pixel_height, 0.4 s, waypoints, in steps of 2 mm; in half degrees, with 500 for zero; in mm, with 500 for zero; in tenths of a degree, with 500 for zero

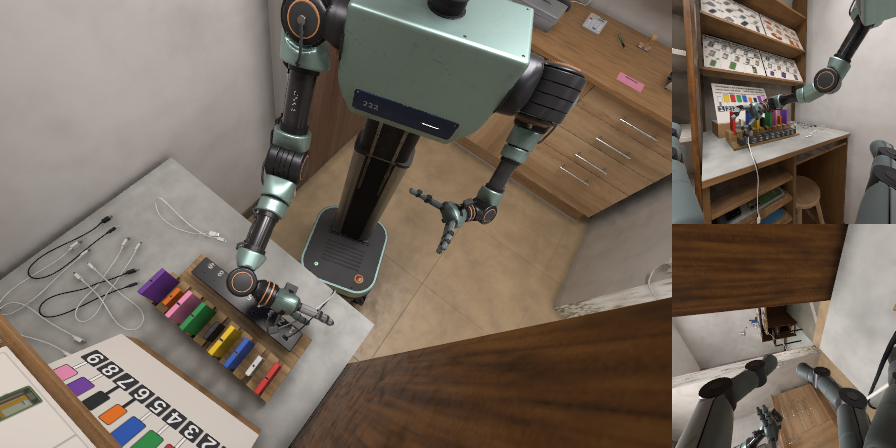R 74 840 124, 89 32 -32, -28 95 15, 61, tips 0 -16 146, 12 103 128, -12 21 147. L 355 803 416, -94 -20 -27, -29 5 96, 126, tips 0 96 132, 12 -103 128, -12 -103 128. Base. Camera 1848, 11 90 43, 99 -12 0

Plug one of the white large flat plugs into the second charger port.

R327311489500500500501t500500500m500500500 L422217523500500500500t500500500i500500500m500500500 B500500499
